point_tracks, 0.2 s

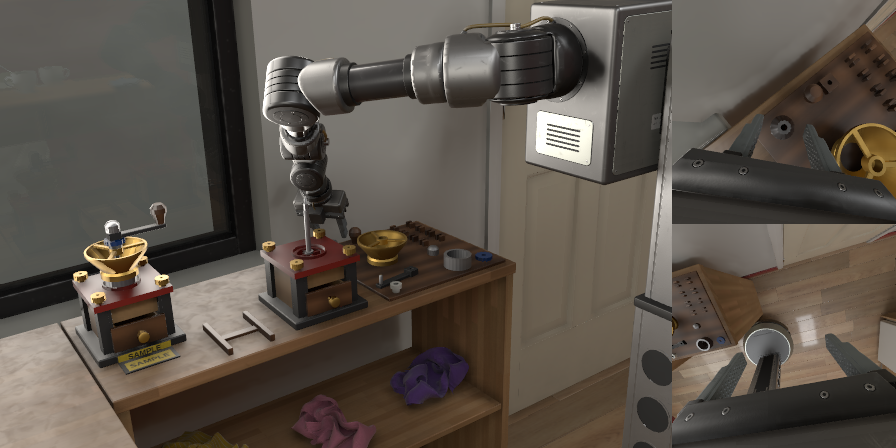R 546 -351 1756, 5 94 35, 85 -22 47, 110. L -13 16 1733, 21 64 74, 94 7 -33, 56. Base. Camera 674, -5 -94 -35
0: (571.2, 20.3, 1.714)
1: (548.3, 76.7, 1.725)
2: (587.6, 69.7, 1.786)
10: (317.5, 195.1, 1.644)
11: (344.8, 230.9, 1.721)
12: (313.8, 228.5, 1.745)
base: (0.000, 0.000, 0.000)

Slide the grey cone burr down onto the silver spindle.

0: (571.2, 20.4, 1.715)
1: (548.3, 76.8, 1.725)
2: (587.6, 69.7, 1.787)
10: (318.8, 200.7, 1.649)
11: (346.0, 236.2, 1.725)
12: (315.1, 233.7, 1.750)
